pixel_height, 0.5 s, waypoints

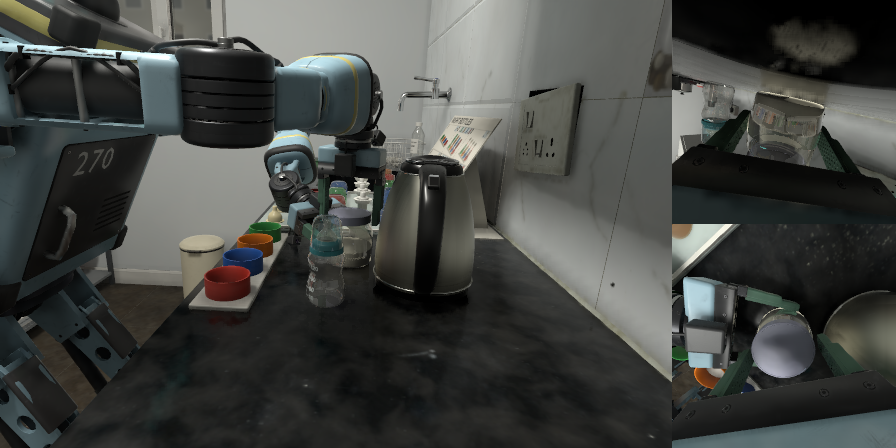R 30 185 714, -1 100 2, 93 1 -37, 89. L 28 236 719, 61 28 -74, 77 -1 64, 89. Base. Camera 276, 1 27 96, 100 -3 0

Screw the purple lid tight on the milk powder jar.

R349214091500500500477 L346239040500500500485 B500500500
